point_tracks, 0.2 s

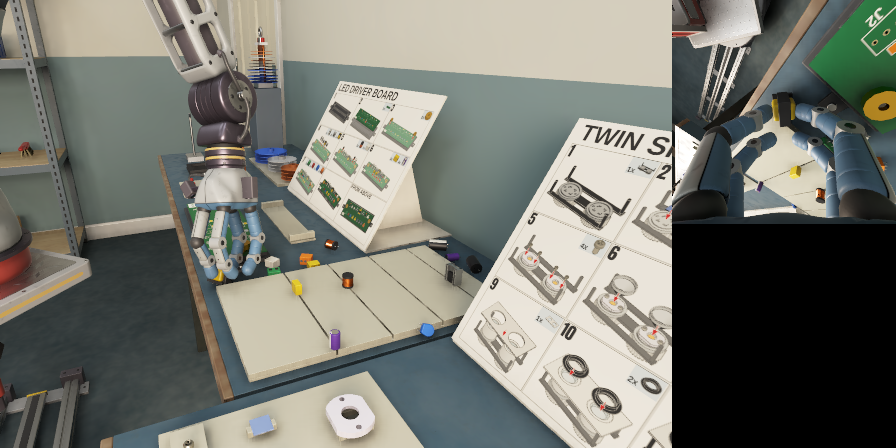R -160 66 669, 3 100 4, 45 -5 89, 23, tips 18 -19 147, 18 20 147, -18 17 146, -18 -17 146. Base. Camera 339, 0 -93 -37
0: (225.9, 187.3, 0.665)
1: (219.7, 268.5, 0.650)
2: (238.4, 264.7, 0.688)
3: (0.018, -0.019, 0.147)
4: (0.018, 0.020, 0.147)
5: (-0.018, 0.017, 0.146)
6: (-0.018, -0.017, 0.146)
base: (0.000, 0.000, 0.000)

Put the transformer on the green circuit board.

0: (225.8, 187.3, 0.665)
1: (223.6, 267.7, 0.657)
2: (234.9, 265.5, 0.680)
3: (0.018, -0.003, 0.140)
4: (0.018, -0.003, 0.138)
5: (-0.018, -0.002, 0.138)
6: (-0.018, 0.002, 0.138)
